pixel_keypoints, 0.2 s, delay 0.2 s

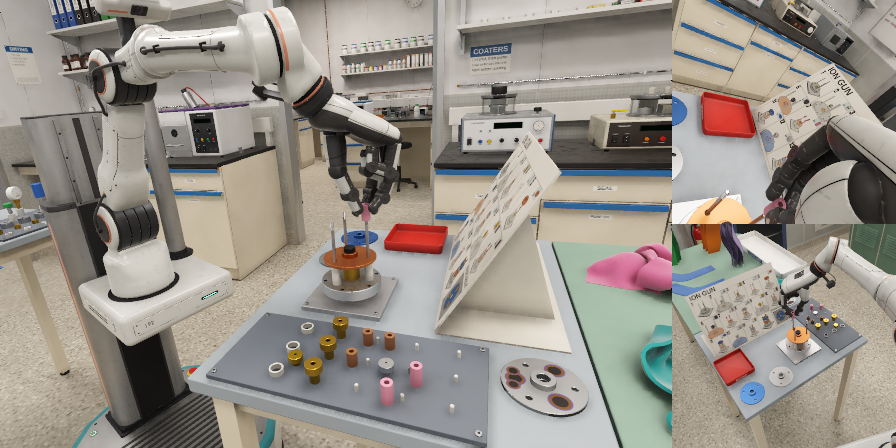R 48 -37 674, 12 93 35, 86 -27 43, 4, tips 22 54 177, 34 81 178, 8 79 178, -15 61 79, -31 59 72. Base. Camera 373, -7 -94 -33

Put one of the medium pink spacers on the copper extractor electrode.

R520372506522475507531471504t500508498i498497499m500495498r500500500l501500500 B500500500
